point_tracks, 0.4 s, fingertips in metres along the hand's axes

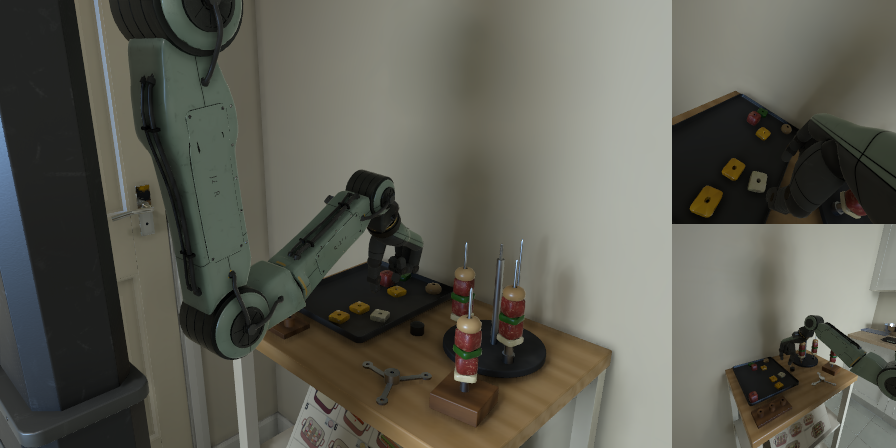R 106 116 1161, -11 90 42, 69 -23 68, 29, tips 20 23 149, 20 89 150, 8 53 89, -14 49 79. Base. Camera 584, -1 -95 -32
0: (394.3, 227.1, 1.111)
1: (378.0, 282.3, 1.144)
2: (392.8, 275.1, 1.178)
3 thumb: (0.020, 0.023, 0.149)
4 index: (0.020, 0.089, 0.150)
5 middle: (0.008, 0.053, 0.089)
6 ring: (-0.014, 0.049, 0.079)
base: (0.000, 0.000, 0.000)

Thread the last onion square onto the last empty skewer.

0: (390.0, 241.0, 1.145)
1: (375.7, 295.6, 1.172)
2: (386.5, 287.1, 1.212)
3 thumb: (0.020, 0.022, 0.149)
4 index: (0.019, 0.089, 0.150)
